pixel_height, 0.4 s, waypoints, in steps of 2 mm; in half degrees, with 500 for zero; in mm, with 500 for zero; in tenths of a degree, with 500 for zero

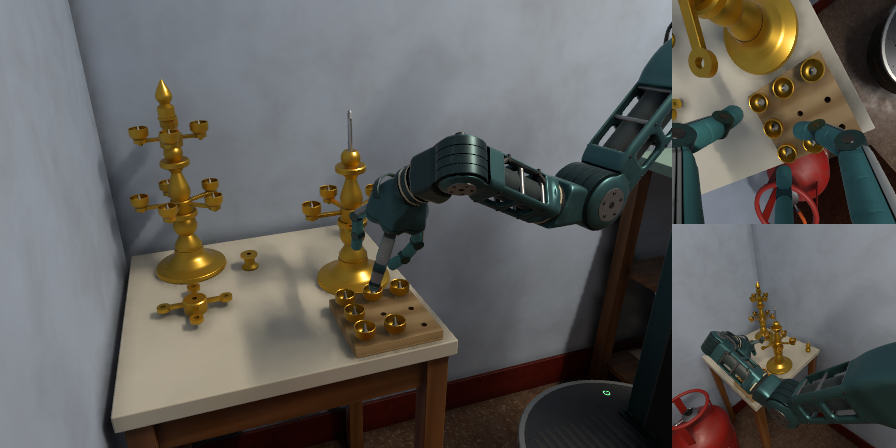R 61 407 754, -20 95 25, 68 32 -66, 66, tips 0 -56 152, 17 10 152, -42 24 153. Base. Camera 1252, -1 41 91, 100 3 0

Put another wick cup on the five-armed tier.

R354289394492505516499t500500500i500500500m500500500 B500500500
